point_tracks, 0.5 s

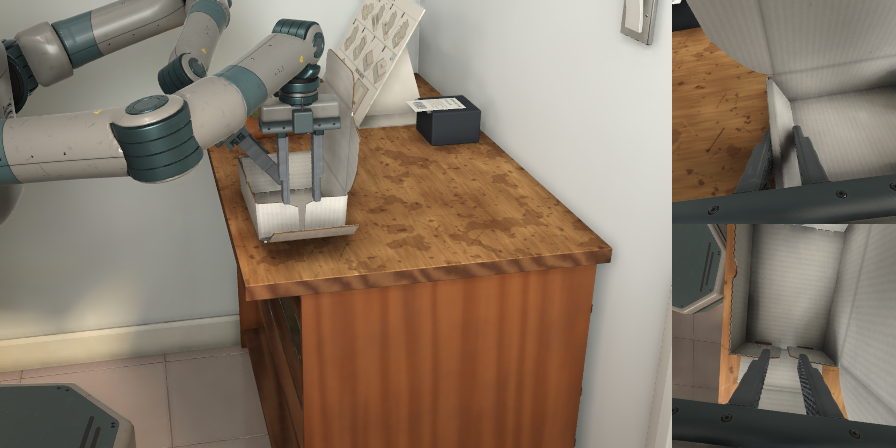R -59 -50 1577, 1 91 41, 98 -9 19, 41. L -110 -97 1785, 64 64 43, 21 40 -89, 27. Base. Camera 682, 0 -91 -41
0: (298.3, 125.5, 1.527)
1: (282.3, 194.8, 1.571)
2: (317.7, 191.7, 1.582)
10: (234.6, 129.7, 1.733)
11: (279.4, 176.8, 1.764)
12: (275.6, 168.3, 1.805)
base: (0.000, 0.000, 0.000)

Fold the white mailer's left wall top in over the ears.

0: (299.0, 131.0, 1.532)
1: (282.4, 200.0, 1.575)
2: (318.4, 197.0, 1.587)
10: (234.5, 130.6, 1.741)
11: (278.2, 176.4, 1.778)
12: (275.8, 170.4, 1.808)
base: (0.000, 0.000, -0.001)
